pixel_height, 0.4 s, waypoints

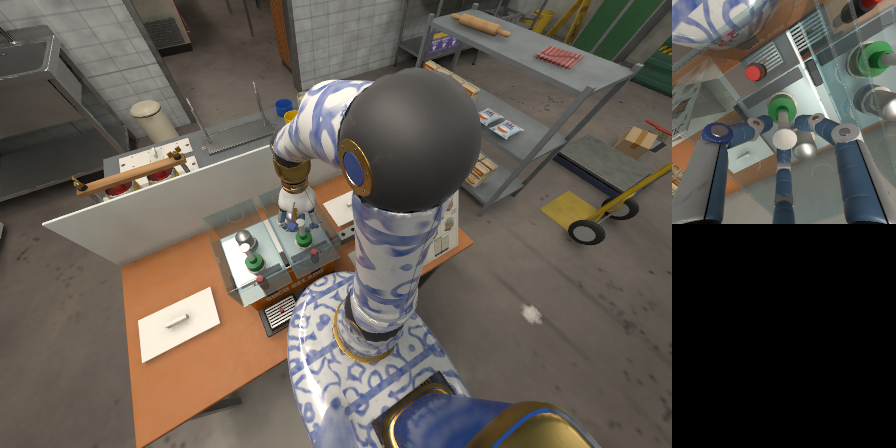R -97 551 357, -4 100 -6, -86 0 50, 30, tips 0 -23 146, 20 11 146, -20 12 147. Base. Camera 878, 0 84 55, 100 0 0

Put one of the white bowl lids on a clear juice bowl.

R299219351500500500511t500494501i505503500m496503500 B500500500
